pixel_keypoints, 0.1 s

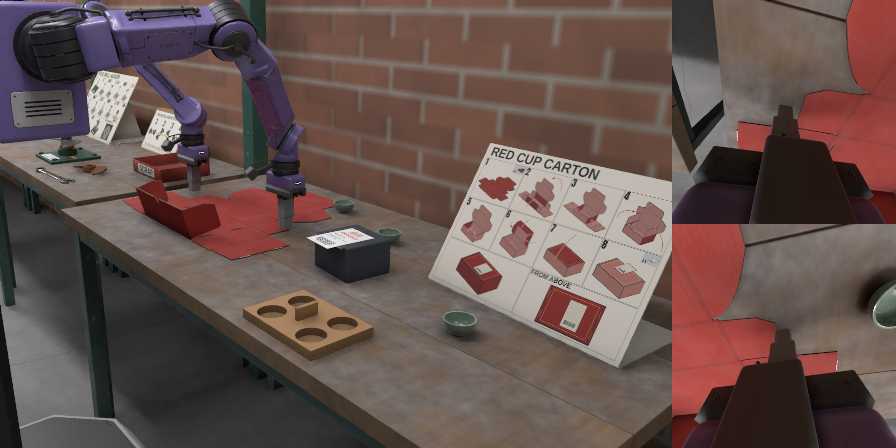R -121 -3 1573, -1 95 30, 66 24 -71, 0. L -407 -109 1882, -2 95 31, 66 24 -71, 0. Base. Camera 509, 2 -95 -31

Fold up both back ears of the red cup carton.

R448429498446499498451503498 L358386500362447500358445500 B500500500
